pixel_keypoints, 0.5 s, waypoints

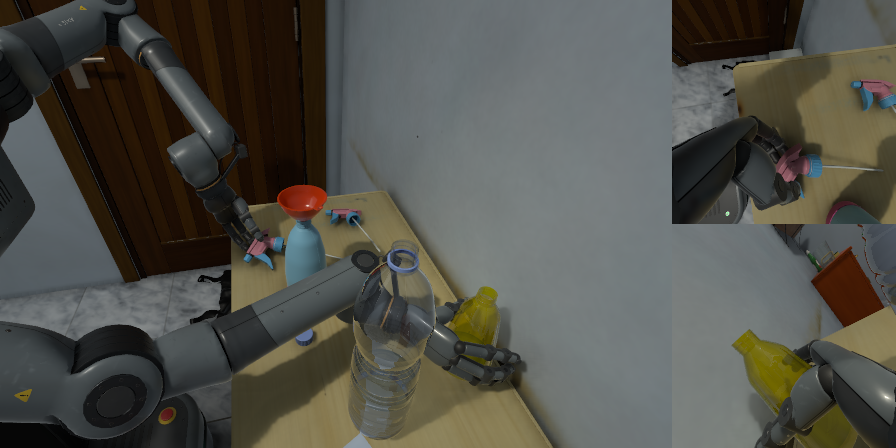R 244 175 580, 94 1 33, 26 60 -76, 96, tips 17 -13 122, 29 105 124, 6 107 125, -18 107 121. L -177 30 804, 62 78 1, 25 -19 -95, 37, tips 17 -20 124, 26 -73 125, 6 -73 124, -15 -73 121. Camera 1302, 1 -80 -60

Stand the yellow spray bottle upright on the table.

R584671498629620497670704503t500501500i500502500m500500500r500500500 L388452507421512512421516504t499499500i500501500m500500500r500500500
